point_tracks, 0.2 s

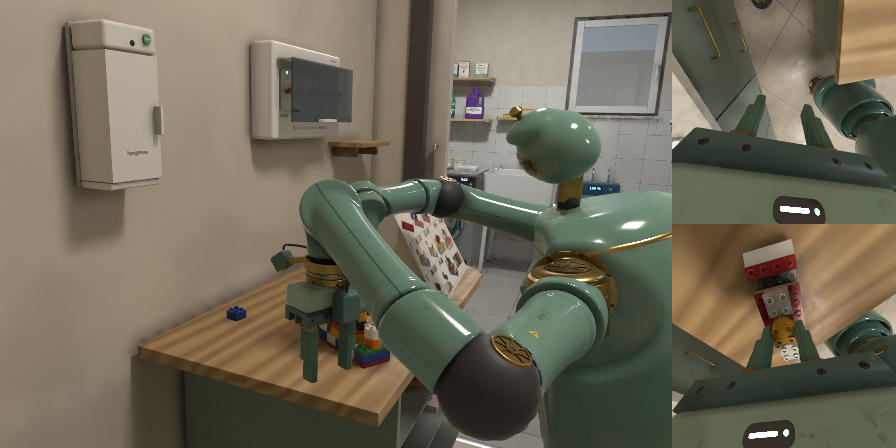R 45 169 1020, -2 98 20, 84 -9 54, 30. L -11 192 708, -2 98 19, 76 -11 64, 50. Base. Camera 1276, 2 -98 -20
0: (360.0, 250.0, 0.996)
1: (347.5, 311.7, 1.006)
2: (368.3, 307.1, 1.033)
10: (329.0, 279.7, 0.684)
11: (346.5, 357.3, 0.730)
12: (306.5, 371.8, 0.685)
base: (0.000, 0.000, 0.000)

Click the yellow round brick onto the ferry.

0: (359.8, 252.5, 0.997)
1: (354.0, 312.7, 1.015)
2: (362.3, 310.8, 1.026)
10: (328.7, 279.7, 0.685)
11: (346.3, 357.3, 0.730)
12: (306.2, 371.8, 0.686)
